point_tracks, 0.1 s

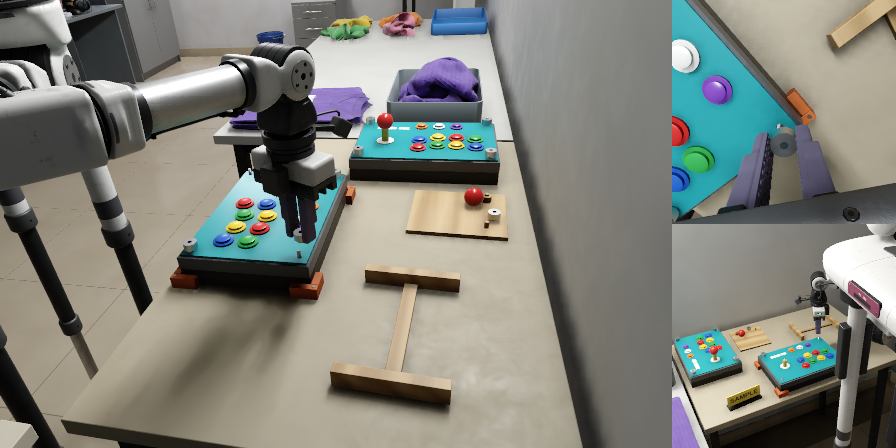R -51 9 717, 7 85 52, 78 28 -56, 20. Base. Camera 480, -7 -85 -52
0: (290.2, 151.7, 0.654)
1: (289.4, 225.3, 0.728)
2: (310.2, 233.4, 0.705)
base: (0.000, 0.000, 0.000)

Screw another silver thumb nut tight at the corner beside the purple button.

0: (285.9, 155.7, 0.655)
1: (290.2, 231.0, 0.723)
2: (300.7, 235.1, 0.711)
